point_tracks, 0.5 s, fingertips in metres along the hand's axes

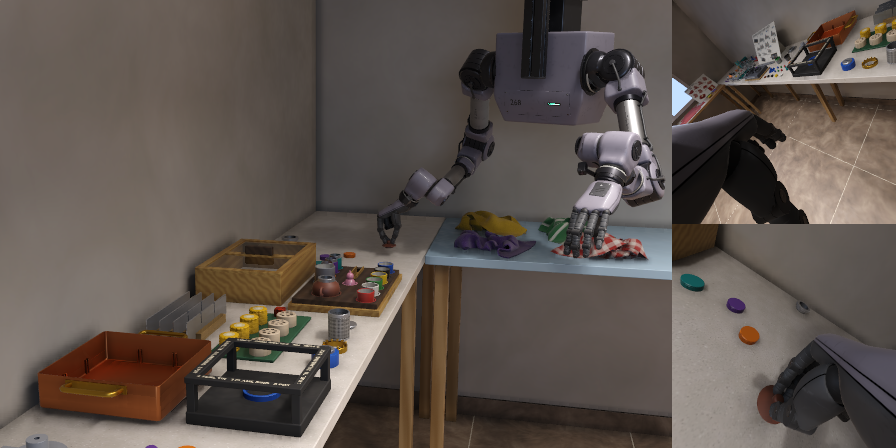R 171 50 2606, 0 98 20, -87 -10 49, 6, tips 15 34 124, 21 57 126, 5 53 125, -12 42 58, -28 39 53. L 522 45 1680, 0 98 20, 69 -14 71, 96, tips 15 12 123, 26 -105 124, 5 -106 125, -16 -106 122, -40 -102 103. Base. Camera 628, 0 -98 -20
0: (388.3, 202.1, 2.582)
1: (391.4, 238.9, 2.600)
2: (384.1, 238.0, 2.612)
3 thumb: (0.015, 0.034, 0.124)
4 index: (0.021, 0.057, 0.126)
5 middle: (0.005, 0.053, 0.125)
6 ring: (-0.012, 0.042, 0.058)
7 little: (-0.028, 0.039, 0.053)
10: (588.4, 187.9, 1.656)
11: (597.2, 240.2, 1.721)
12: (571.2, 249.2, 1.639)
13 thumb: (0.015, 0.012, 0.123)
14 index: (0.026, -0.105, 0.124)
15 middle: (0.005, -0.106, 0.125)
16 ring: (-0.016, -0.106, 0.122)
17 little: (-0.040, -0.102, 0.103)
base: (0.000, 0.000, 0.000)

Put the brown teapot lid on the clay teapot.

0: (383.2, 207.0, 2.507)
1: (385.7, 244.7, 2.529)
2: (379.7, 244.2, 2.535)
3 thumb: (0.016, 0.039, 0.123)
4 index: (0.021, 0.053, 0.124)
5 middle: (0.005, 0.051, 0.124)
7 little: (-0.027, 0.040, 0.053)
